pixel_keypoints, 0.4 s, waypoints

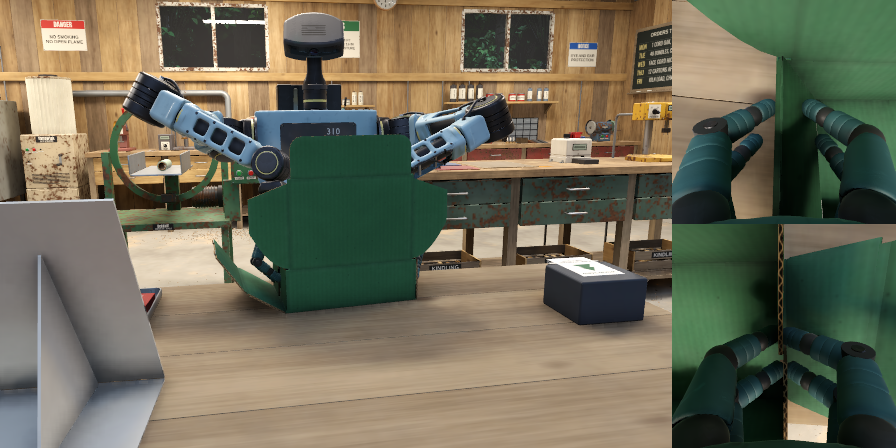R -109 106 985, 7 100 -3, -97 6 -25, 0, tips 17 -9 131, 19 5 122, -19 8 124, -19 -6 125. L 134 89 1011, 18 83 -52, -97 5 -26, 20, tips 19 23 131, 19 -14 131, -19 -29 131, -19 39 131. Base. Camera 334, -1 -98 -20

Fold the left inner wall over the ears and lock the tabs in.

R439493501448584501438586501t500513494i500491496m500492497r500508497 L553495499563571502573570496t500475490i500534481m500534488r500464490 B500500500
